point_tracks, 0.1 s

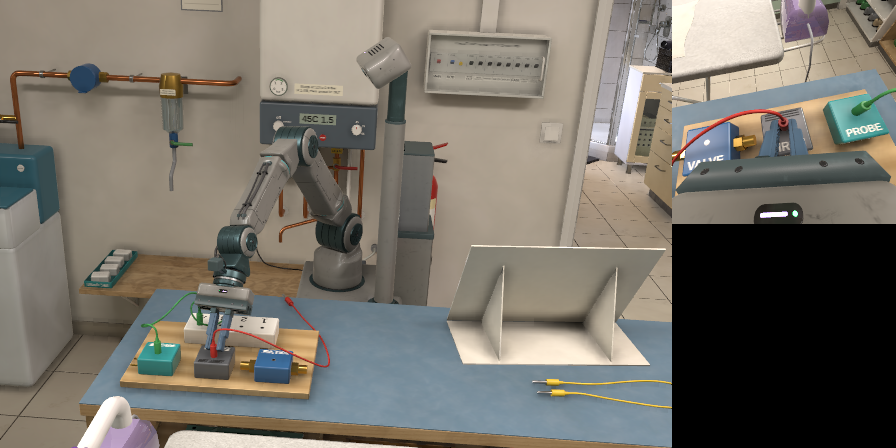R -246 245 1461, -15 93 -35, -98 -10 16, 13. Base. Camera 1705, 4 -93 -36
0: (226.3, 287.2, 1.503)
1: (221.9, 344.7, 1.458)
2: (206.6, 342.6, 1.464)
base: (0.000, 0.000, 0.000)

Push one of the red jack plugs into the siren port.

0: (226.6, 286.4, 1.502)
1: (225.8, 344.3, 1.457)
2: (203.4, 341.3, 1.465)
